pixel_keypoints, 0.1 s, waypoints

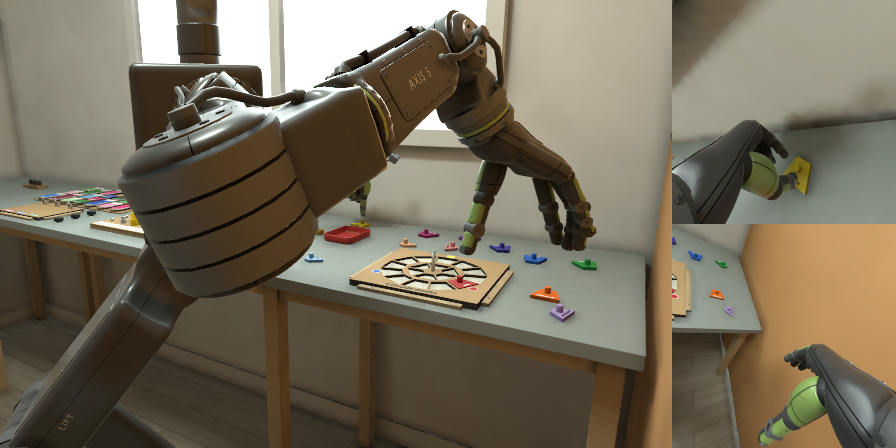R 203 18 563, 1 97 24, 97 -7 23, 96, tips 15 -12 123, 21 106 124, 4 106 125, -13 107 122, -28 104 102. L 83 -43 1556, 1 97 23, 1 23 -97, 12, tips 15 -27 125, 15 -66 126, 6 -43 74, -10 -40 66, -22 -39 60. Base. Camera 372, 0 -97 -23

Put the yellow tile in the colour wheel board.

R687362502631528499722518501t500500500 L525423500526481503525479498t500500500i500500500m500500500l501500500 B499501500
